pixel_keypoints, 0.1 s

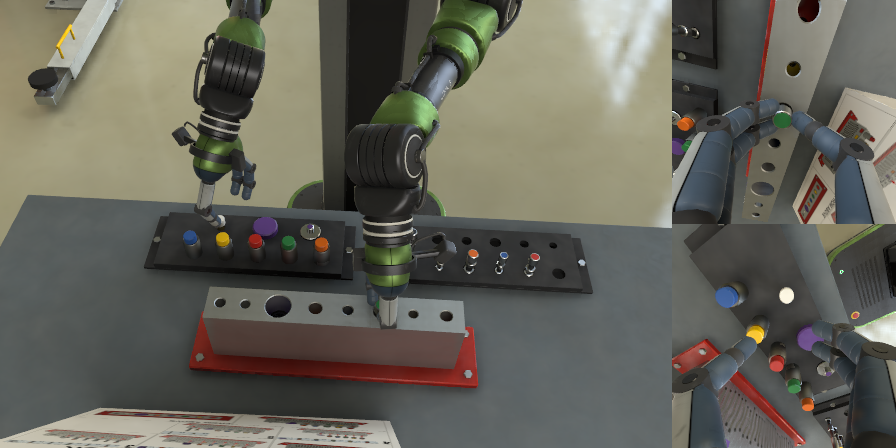R -178 -33 1009, 0 64 77, 47 -68 57, 55, tips 0 -36 146, 12 35 147, -12 35 147. L 64 112 842, 1 60 80, 7 80 -60, 11, tips 0 15 145, 12 -13 146, -12 -13 146. Base. Camera 861, 0 -64 -77

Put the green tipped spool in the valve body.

R381390500378494498405446501t500500500i500500500m500500500 L550548502546637500544604503t500502500i500498500m500498500 B500500500
